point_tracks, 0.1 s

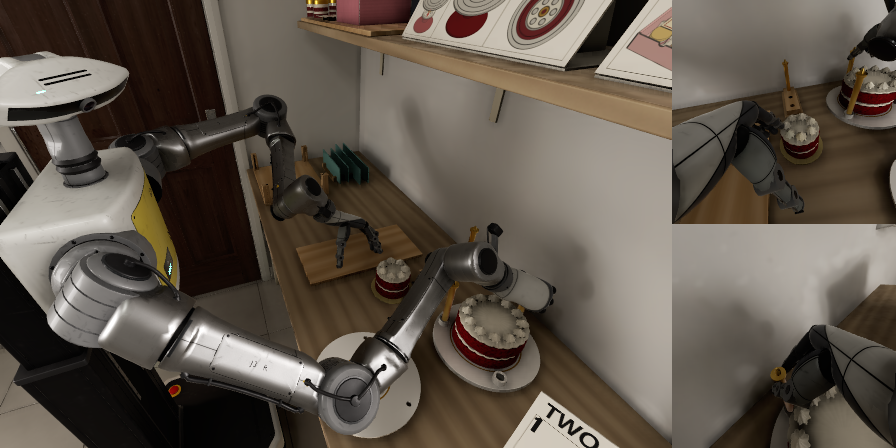R 445 154 749, 45 27 85, 76 38 -52, 5, tips 16 35 134, 17 64 136, 7 49 68, -11 46 60. L 65 88 889, 22 95 23, -85 30 -43, 104, tips 9 10 133, 24 -113 135, 7 -113 136, -11 -113 131. Base. Camera 709, -2 -82 -58
0: (532.2, 284.8, 0.646)
1: (523.0, 287.6, 0.755)
2: (534.7, 292.9, 0.742)
3: (0.016, 0.035, 0.134)
4: (0.017, 0.064, 0.136)
5: (0.007, 0.049, 0.068)
6: (-0.011, 0.046, 0.060)
10: (349.5, 213.2, 0.861)
11: (339.5, 263.3, 0.862)
12: (376.8, 247.7, 0.915)
13: (0.009, 0.010, 0.133)
14: (0.024, -0.113, 0.135)
15: (0.007, -0.113, 0.136)
16: (-0.011, -0.113, 0.131)
base: (0.000, 0.000, 0.000)

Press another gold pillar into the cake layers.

0: (531.9, 285.2, 0.646)
1: (522.8, 288.0, 0.755)
2: (534.2, 293.2, 0.742)
3: (0.016, 0.035, 0.133)
4: (0.017, 0.063, 0.135)
6: (-0.011, 0.046, 0.061)
10: (349.4, 213.3, 0.861)
11: (339.4, 263.4, 0.862)
12: (376.7, 247.8, 0.915)
13: (0.008, 0.010, 0.133)
14: (0.025, -0.114, 0.134)
15: (0.006, -0.113, 0.136)
